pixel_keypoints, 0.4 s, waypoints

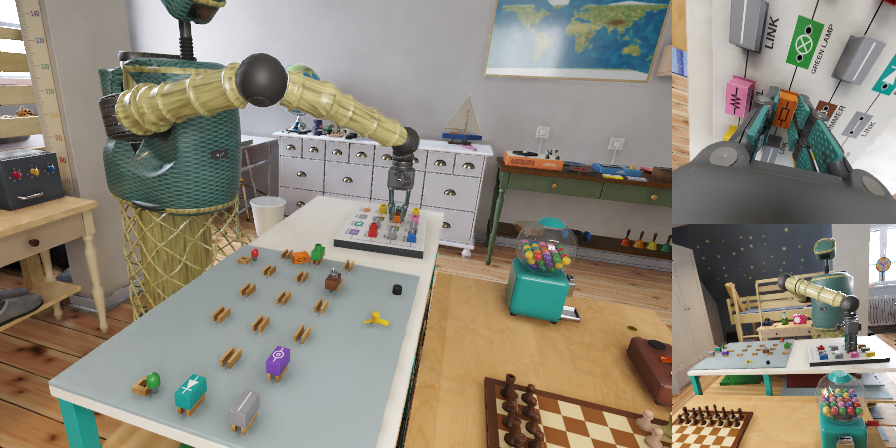R 200 -35 1268, -4 94 35, -97 -12 22, 22. Base. Camera 441, 5 -94 -34

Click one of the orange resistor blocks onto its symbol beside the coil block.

R563441506563494508557493504 B500500500
